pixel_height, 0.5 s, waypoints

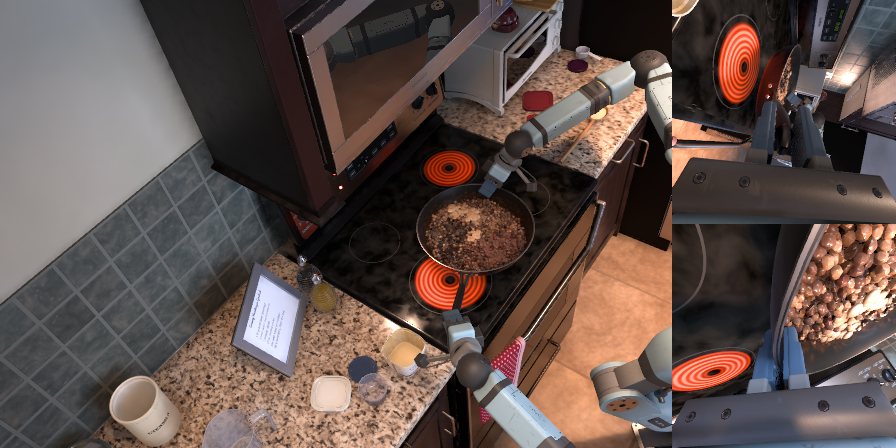R 197 1350 1250, -53 84 -13, -37 -37 -85, 5. L 40 1272 776, -17 30 94, 1 -95 31, 19. Camera 1450, -14 74 66, 98 18 0

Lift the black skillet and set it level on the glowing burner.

R466148097501487501495 L455260172500486500481
